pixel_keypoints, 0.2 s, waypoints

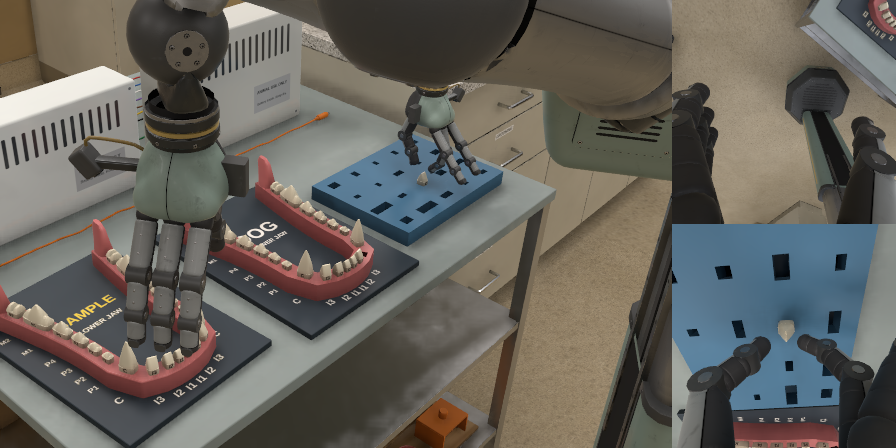R 169 -121 1695, -4 84 54, 76 38 -53, 25, tips 0 -22 145, 23 102 130, 0 20 147, -23 101 131. L -131 52 796, -5 84 54, 18 -52 83, 126, tips 0 76 145, 23 -74 147, 0 -74 147, -23 -74 147. Base. Camera 882, 5 -84 -54

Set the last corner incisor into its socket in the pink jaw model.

R592330503576408504596421502t500500500i500500500m500500500r500502498 L349410500378520500327659500 B500500500
